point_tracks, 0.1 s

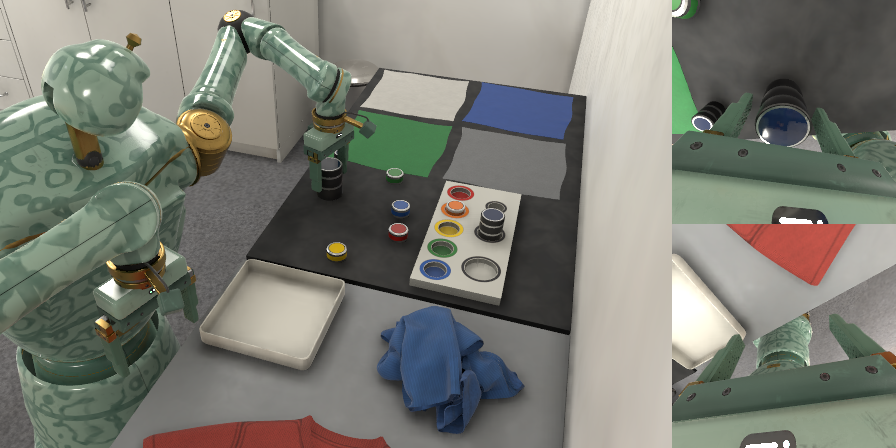R -243 156 848, 0 79 61, -60 49 -63, 110. L -14 -101 1324, 0 79 61, -60 49 -63, 78. Base. Camera 1553, 0 -79 -61
0: (139.1, 271.9, 0.775)
1: (192.1, 310.1, 0.889)
2: (117.0, 368.1, 0.807)
10: (328.3, 124.9, 1.251)
11: (314.2, 185.5, 1.294)
12: (342.3, 165.3, 1.355)
base: (0.000, 0.000, 0.000)

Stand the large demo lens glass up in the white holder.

0: (139.3, 272.0, 0.775)
1: (192.2, 310.2, 0.889)
2: (117.2, 368.2, 0.807)
10: (328.5, 124.8, 1.251)
11: (314.9, 185.1, 1.294)
12: (342.1, 165.5, 1.354)
